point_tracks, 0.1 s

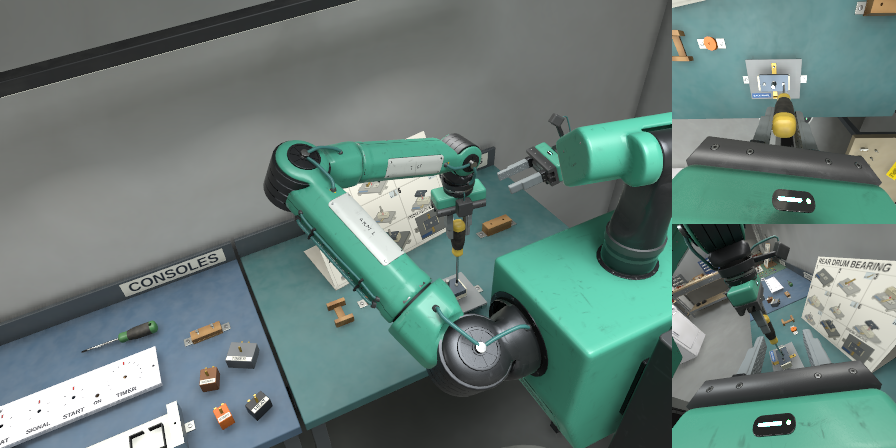R 403 -100 1216, -90 42 12, -13 -54 83, 55. L 282 16 1203, 14 76 63, 97 -23 6, 29. Base. Camera 1074, -12 -74 -66
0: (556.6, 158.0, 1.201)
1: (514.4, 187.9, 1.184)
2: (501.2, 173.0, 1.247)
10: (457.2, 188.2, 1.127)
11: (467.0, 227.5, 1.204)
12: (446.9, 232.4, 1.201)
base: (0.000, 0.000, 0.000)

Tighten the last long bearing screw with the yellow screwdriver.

0: (556.5, 158.0, 1.201)
1: (514.3, 188.0, 1.184)
2: (501.2, 172.9, 1.247)
10: (456.8, 188.4, 1.126)
11: (460.0, 228.1, 1.205)
12: (453.6, 232.0, 1.198)
